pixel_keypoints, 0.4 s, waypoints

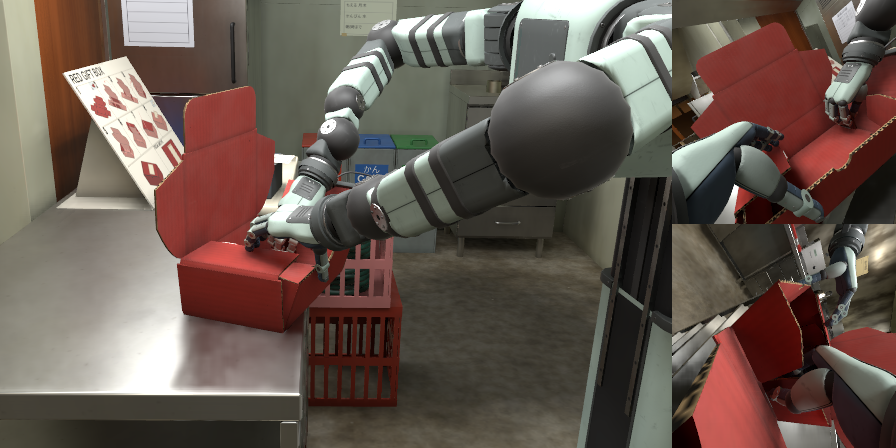R -76 42 1054, -36 88 32, -28 22 -93, 0, tips 11 33 104, 18 43 105, 3 43 105, -11 41 102. L -59 42 879, -17 65 74, 84 49 -24, 81, tips 13 11 103, 18 -90 104, 4 -91 105, -10 -91 101. Base. Camera 1244, 2 -95 -31

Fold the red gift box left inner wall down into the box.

R466434507454539503449544503t500529485i497478486m501495498r502493496 L462454500481576500422514504t500500500i500500500m499501500r500500500 B500500500
